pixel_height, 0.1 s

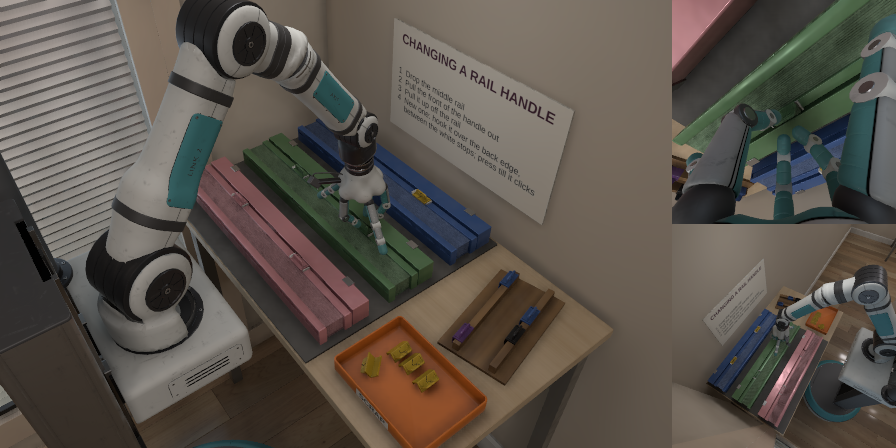R 37 906 985, 7 100 6, 80 -9 59, 22, tips 0 -19 147, 113 -37 129, 11 15 146, -11 15 147, -111 -36 131. Base. Camera 942, -2 68 73, 100 3 0

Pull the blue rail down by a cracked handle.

R374205057500500500512t500495500i501500499m503504500r497504500l498500498
